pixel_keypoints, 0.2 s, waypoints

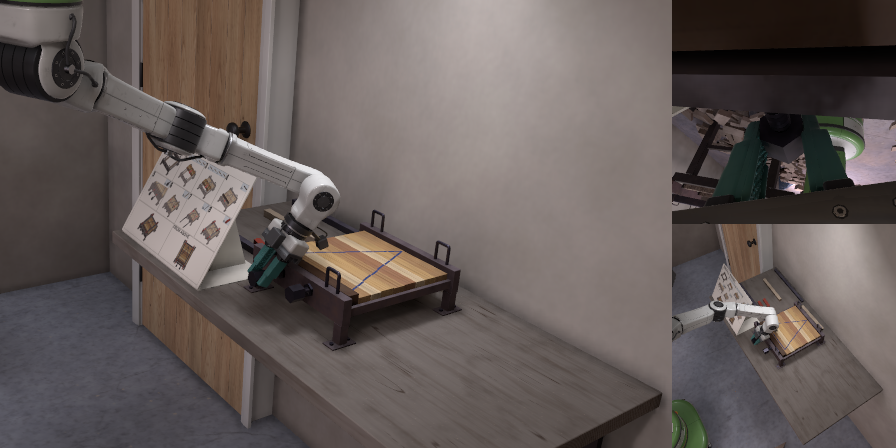R -168 113 1802, -60 78 19, 56 58 -59, 31. Base. Camera 842, 8 -93 -35

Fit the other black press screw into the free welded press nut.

R457511502424569497427578507 B500500500
